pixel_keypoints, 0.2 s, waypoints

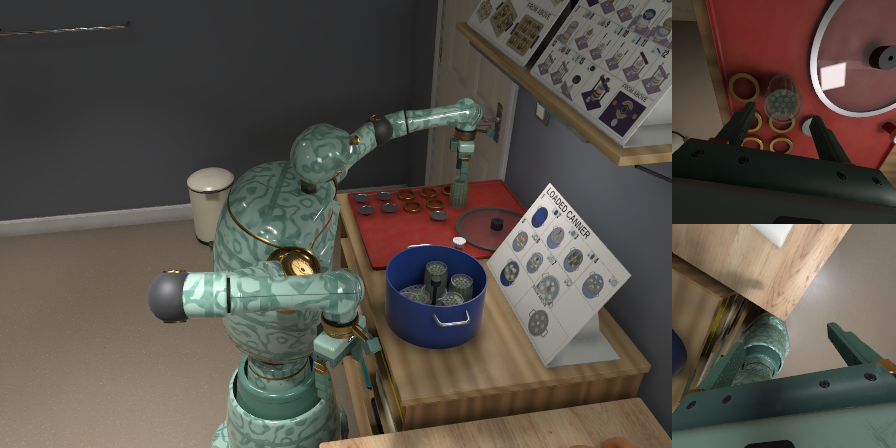R 10 295 1208, 2 84 54, -57 45 -69, 110. L 416 -175 2035, 1 84 54, -4 54 -84, 73. Base. Camera 1100, -1 -84 -54

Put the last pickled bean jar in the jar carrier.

R503653500 L627373502625433502621413502 B500500500
